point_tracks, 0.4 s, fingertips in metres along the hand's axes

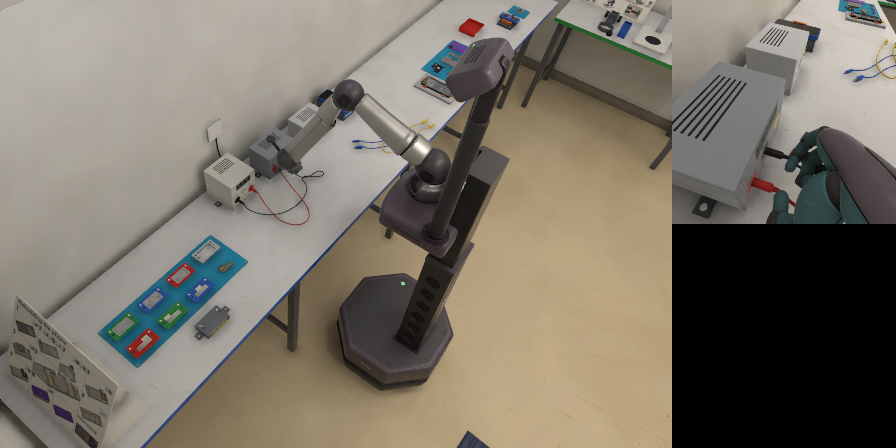R -217 -218 2100, -50 39 78, 61 -48 63, 11, tips 17 29 106, 17 68 108, 7 43 74, -10 40 65, -22 39 59. Base. Camera 1612, 8 -61 -79
0: (293.8, 153.8, 2.007)
1: (278.0, 170.2, 2.090)
2: (283.3, 166.9, 2.110)
3 thumb: (0.017, 0.029, 0.106)
4 index: (0.017, 0.068, 0.108)
5 middle: (0.007, 0.043, 0.074)
6 ring: (-0.010, 0.040, 0.065)
7 little: (-0.022, 0.039, 0.059)
base: (0.000, 0.000, 0.000)

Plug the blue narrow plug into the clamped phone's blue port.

0: (308.1, 153.1, 1.950)
1: (293.2, 171.9, 2.033)
2: (296.5, 167.4, 2.051)
4 index: (0.017, 0.064, 0.108)
6 ring: (-0.010, 0.041, 0.066)
7 little: (-0.021, 0.039, 0.059)
base: (0.000, 0.000, 0.001)
